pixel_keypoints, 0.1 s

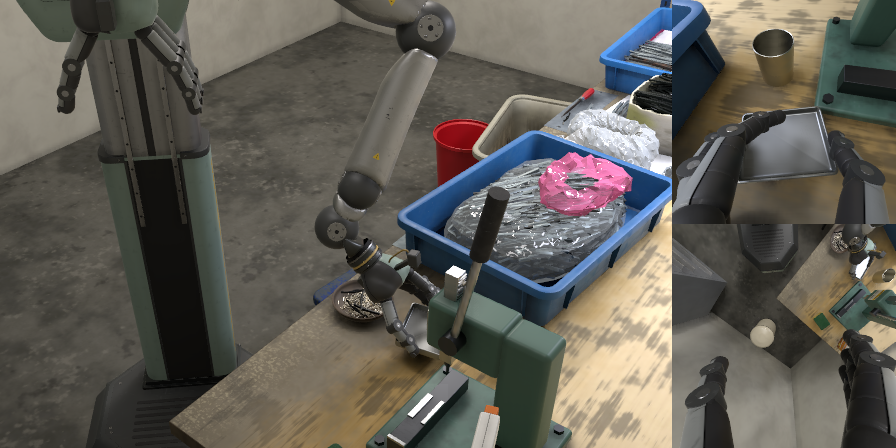R -238 -148 908, 2 82 57, 100 -7 7, 126, tips 0 -75 145, 23 74 147, 0 74 147, -23 74 147. L 158 174 1380, 67 72 17, -48 60 -64, 106, tips 0 62 148, 23 -7 147, 0 -62 147, -23 -59 151. Camera 987, -2 -82 -57

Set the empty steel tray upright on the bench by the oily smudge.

R277157500232315500358303500 L539585511573686509598621502t500484502i500500500m500499501r500524502
